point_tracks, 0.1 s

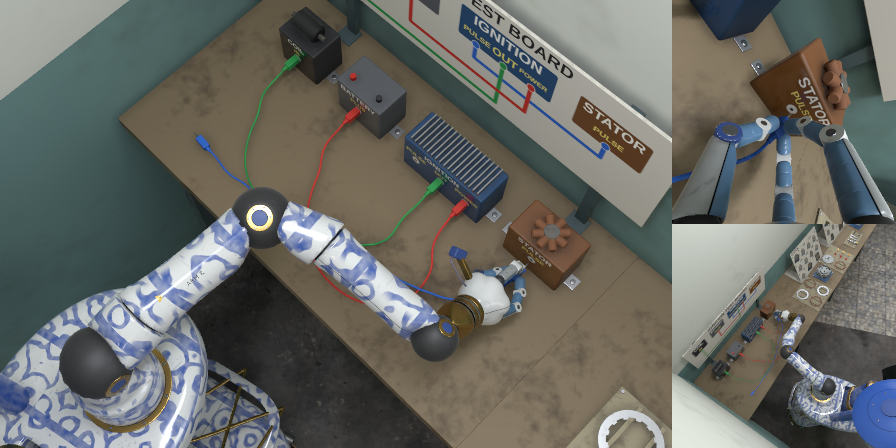R 311 88 1559, 63 -35 69, 77 23 -59, 10, tips 0 -15 146, 7 4 144, -14 8 146. Camera 1550, -5 -38 -92
0: (477.7, 301.8, 1.476)
1: (505.9, 271.1, 1.567)
2: (521.3, 275.7, 1.550)
3: (0.000, -0.015, 0.146)
4: (0.007, 0.004, 0.144)
5: (-0.014, 0.008, 0.146)

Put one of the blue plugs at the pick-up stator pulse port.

0: (479.1, 299.9, 1.479)
1: (509.8, 270.1, 1.567)
2: (520.0, 273.1, 1.556)
3: (0.000, -0.010, 0.144)
4: (0.006, 0.003, 0.144)
5: (-0.010, 0.003, 0.144)
